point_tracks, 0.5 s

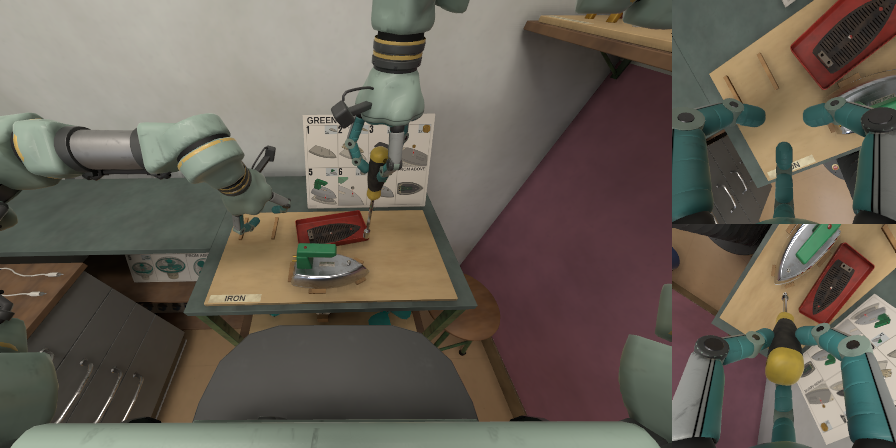R 74 -98 392, 0 67 75, -20 -73 65, 25, tips 0 -19 145, 19 10 145, -19 10 146. L -168 -29 523, 2 29 96, 100 -2 -2, 40, tips 0 28 132, 24 -14 133, -24 -14 133. Base. Camera 561, 0 -67 -75
0: (389.9, 91.2, 0.302)
1: (382.0, 174.6, 0.377)
2: (373.5, 159.9, 0.406)
3: (0.000, -0.019, 0.145)
4: (0.019, 0.010, 0.145)
5: (-0.019, 0.010, 0.146)
10: (241.4, 187.8, 0.409)
11: (275.8, 210.1, 0.523)
12: (250.4, 210.8, 0.524)
13: (0.000, 0.028, 0.132)
14: (0.024, -0.014, 0.133)
15: (-0.024, -0.014, 0.133)
base: (0.000, 0.000, 0.000)

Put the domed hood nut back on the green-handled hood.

0: (364.0, 133.4, 0.334)
1: (361.0, 199.6, 0.414)
2: (354.6, 189.7, 0.433)
3: (0.001, 0.000, 0.135)
4: (-0.018, -0.006, 0.117)
5: (0.016, -0.004, 0.122)
10: (223.3, 185.8, 0.408)
11: (261.8, 205.1, 0.525)
12: (236.6, 206.0, 0.525)
13: (0.000, 0.028, 0.133)
15: (-0.024, -0.013, 0.133)
